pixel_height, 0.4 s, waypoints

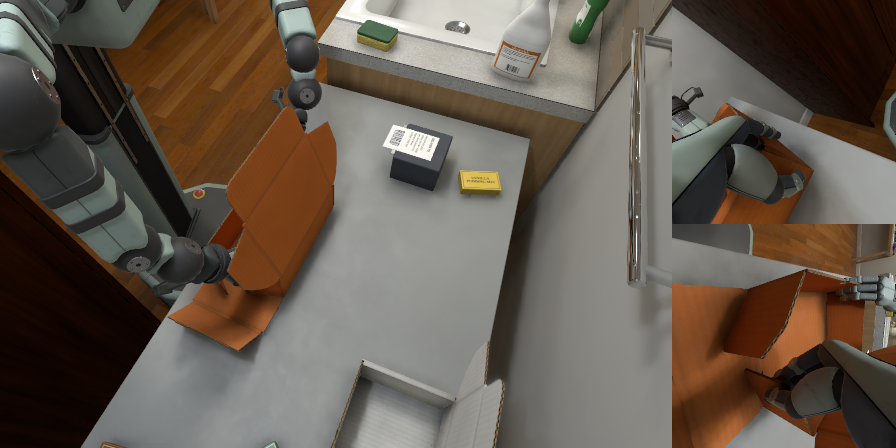R -156 726 327, 42 86 -28, 15 24 96, 0, tips 13 32 104, 18 43 105, 4 43 104, -10 41 102. L -144 731 606, -5 100 -5, 66 7 75, 39, tips 12 -26 103, 13 -92 103, 0 -64 109, -11 -61 100. Base. Camera 773, 0 84 54, 100 0 0

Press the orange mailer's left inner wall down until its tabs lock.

R253285041500501501500t502529486i498483491m500497498r501495498 L272172043500500500499t500500500i499501500m502501500r500499500 B500500500
